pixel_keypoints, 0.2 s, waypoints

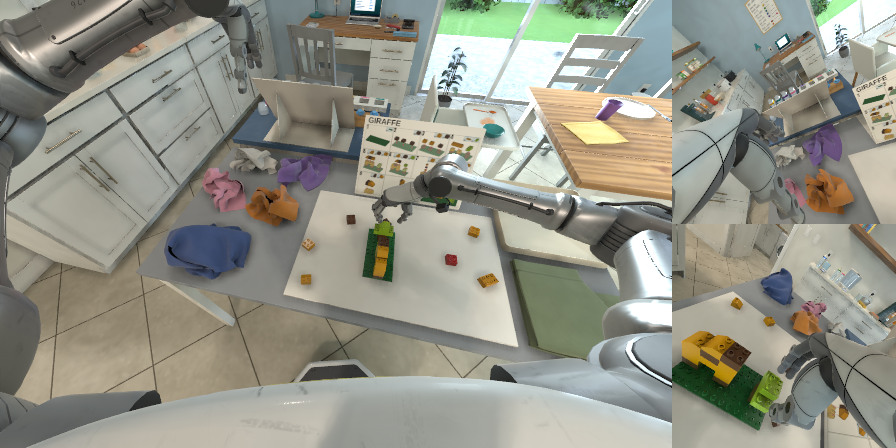R 175 -16 761, 0 59 81, -98 -17 13, 46, tips 14 20 134, 26 81 135, 7 82 135, -11 45 65. L -180 -317 494, 0 59 80, 6 80 -59, 104, tips 9 10 133, 25 -112 135, 6 -113 135, -11 -113 131. Base. Camera 725, 0 -59 -81

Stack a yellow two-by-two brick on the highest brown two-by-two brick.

R578446484579490484556483488t500499500i500501500m500501500r500499505 L393157500 B500500500
